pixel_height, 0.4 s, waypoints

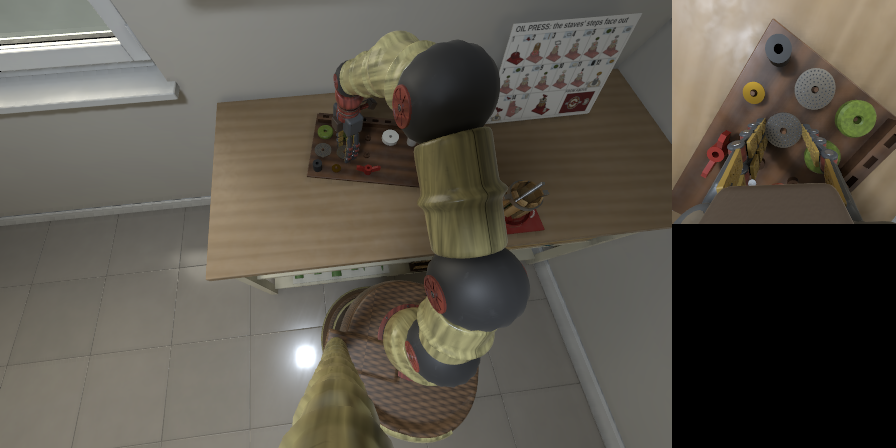R 35 745 563, -1 100 0, -52 0 85, 56. Base. Camera 778, 0 93 36, 100 0 0

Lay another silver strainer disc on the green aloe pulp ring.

R346144062500500500490 B500500500
